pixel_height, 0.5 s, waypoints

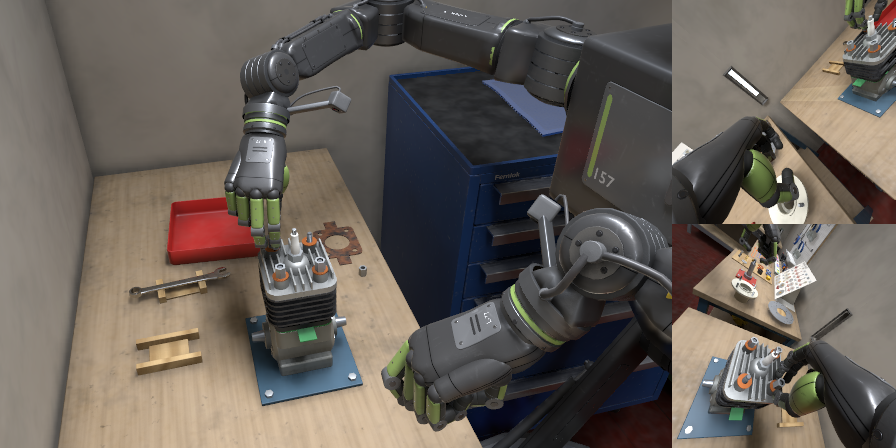R -93 501 688, -1 99 -12, -10 -12 -99, 16, tips 15 31 124, 24 62 125, 6 62 125, -10 40 66, -22 39 60. L 100 473 370, 0 100 0, 100 0 -1, 18, tips 17 -23 106, 17 -70 108, 6 -44 74, -10 -40 66, -21 -39 60. Base. Camera 706, 0 57 82, 100 0 0

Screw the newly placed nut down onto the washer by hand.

R269234205490389496501t500500500i500499500m500500500r500500500l500500500 L442407234500500500501t500501500i500500500m500500500r500500500l500500500 B500500499
